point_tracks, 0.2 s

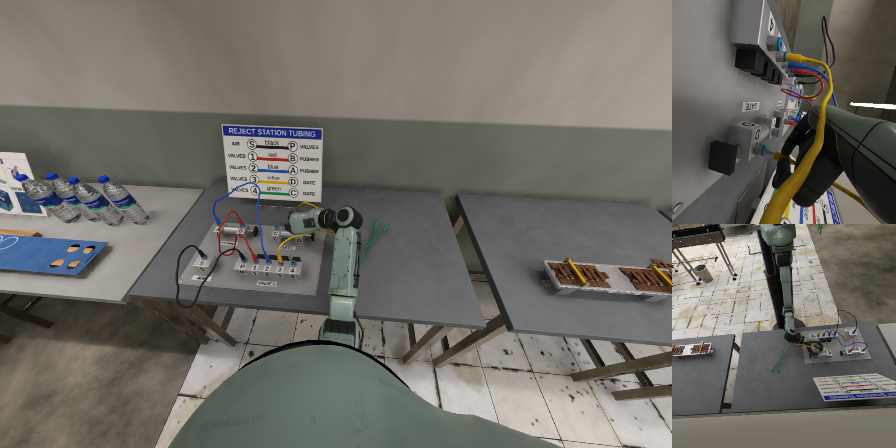R -151 -15 879, -37 -23 90, -91 28 -30, 0, tips 22 43 129, 24 67 131, 8 54 76, -14 52 67. Base. Head -15 48. Camera 737, 0 -67 -74
0: (303.7, 226.5, 0.771)
1: (298.9, 218.4, 0.882)
2: (294.0, 219.8, 0.876)
3: (0.022, 0.043, 0.129)
4: (0.024, 0.067, 0.131)
5: (0.008, 0.054, 0.076)
6: (-0.014, 0.052, 0.067)
base: (0.000, 0.000, 0.000)
head: (-0.258, 0.836)

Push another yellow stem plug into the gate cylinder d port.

0: (304.1, 226.9, 0.772)
1: (299.2, 218.8, 0.884)
2: (294.3, 220.2, 0.878)
3: (0.024, 0.055, 0.123)
4: (0.027, 0.055, 0.124)
